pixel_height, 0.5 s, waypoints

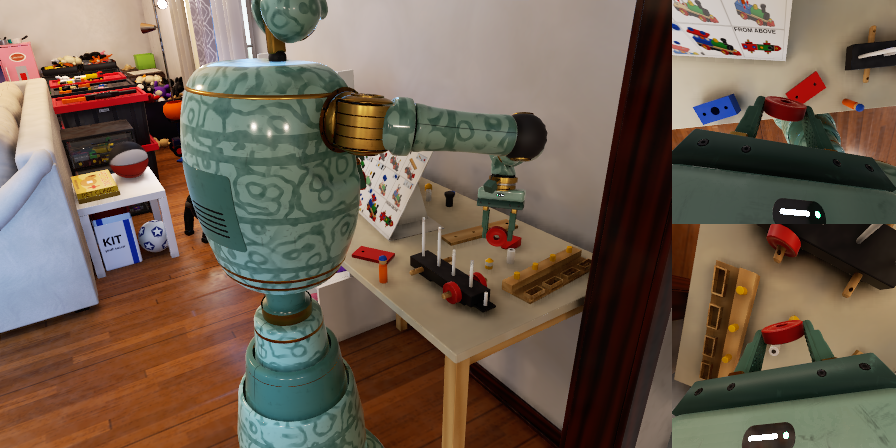R 379 610 1175, -10 97 -24, -91 1 41, 51. L 35 501 1345, 22 97 5, 17 1 -98, 51. Base. Camera 711, -3 43 90, 100 6 0

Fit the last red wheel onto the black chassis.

R454234087500571501490 L385216142499475500490 B500500500
